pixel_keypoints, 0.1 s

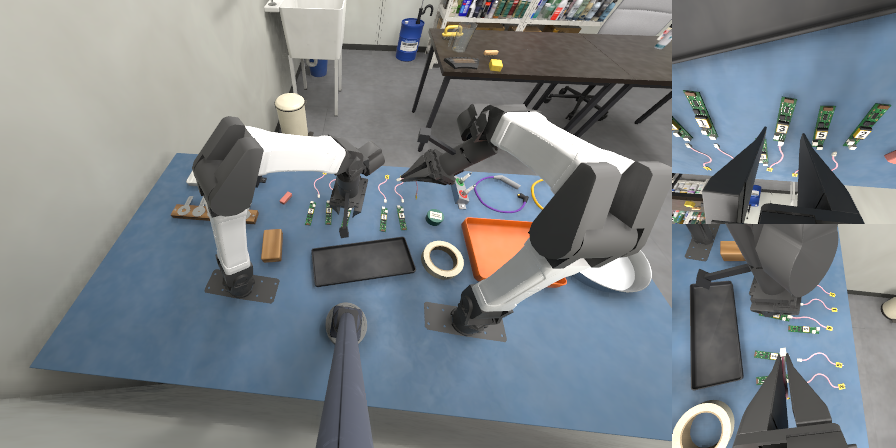R 183 -123 604, -61 31 73, -10 -94 32, 7. L 31 -33 715, 7 26 96, -97 -21 12, 44. Camera 631, 0 -53 -84

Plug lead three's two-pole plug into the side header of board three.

R611394500568434502566425498 L508462502499480502519486502
